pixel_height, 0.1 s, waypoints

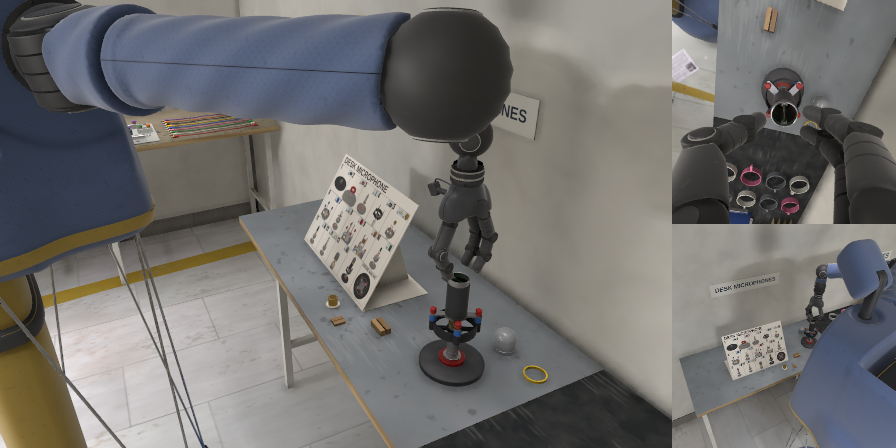R 230 544 888, 2 100 1, 81 -2 59, 46, tips 0 -35 176, 15 34 178, -15 34 178. Base. Camera 797, -1 45 89, 100 3 0

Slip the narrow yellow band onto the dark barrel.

R459264252500500500542t500473505i500526504m500526504 B500501500
